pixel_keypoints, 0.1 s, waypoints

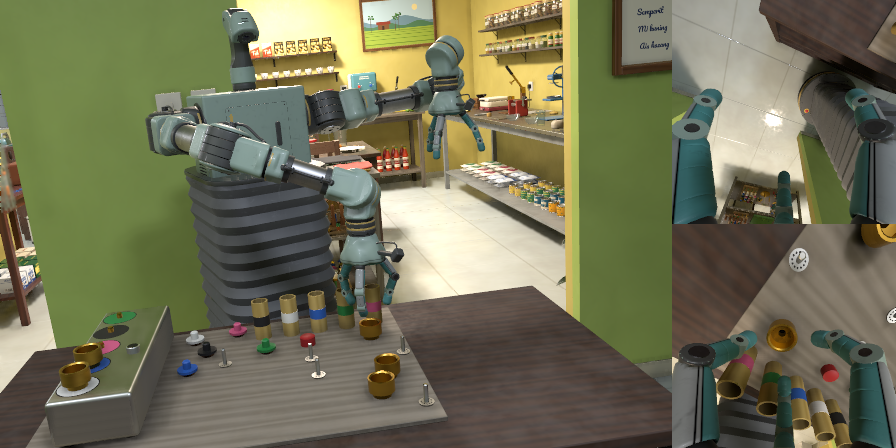R 65 163 1318, 9 97 23, -95 15 -26, 70, tips 0 -43 146, 37 21 146, -37 22 146. L 293 -193 1636, 9 97 23, -52 24 -82, 142, tips 0 82 147, 71 -41 147, -71 -41 147. Base. Camera 561, -10 -97 -23

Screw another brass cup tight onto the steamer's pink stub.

R528544505553617511514634498t500501500i500500500m501501500 L609317500 B500500500
